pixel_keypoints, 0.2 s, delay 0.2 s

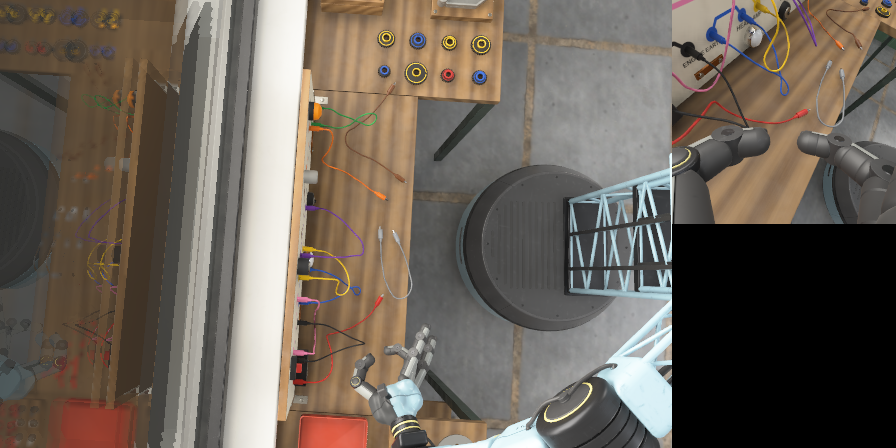R 99 299 1313, -25 -68 69, 90 -43 -11, 24, tips 0 -25 158, 30 125 157, 0 23 160, -30 125 157. Base. Camera 1467, 1 -9 -100

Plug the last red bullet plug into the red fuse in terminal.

R554738506540671508560668508t500500500i500500500m500500500
